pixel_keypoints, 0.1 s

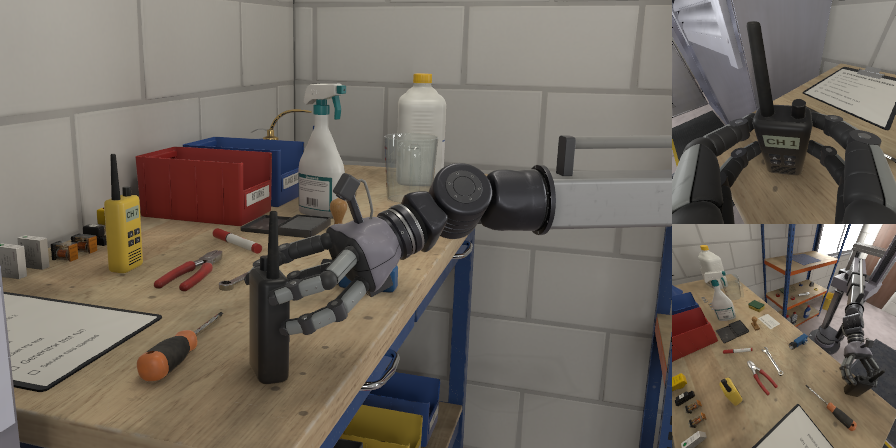R -66 81 789, -84 44 -31, -44 -22 87, 51, tips 19 -34 146, 18 33 146, -18 32 146, -18 -34 146. Camera 1256, 1 -97 -24

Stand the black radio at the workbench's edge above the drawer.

R530537500449626503427598498t500499500i500501501m500501501r500499501
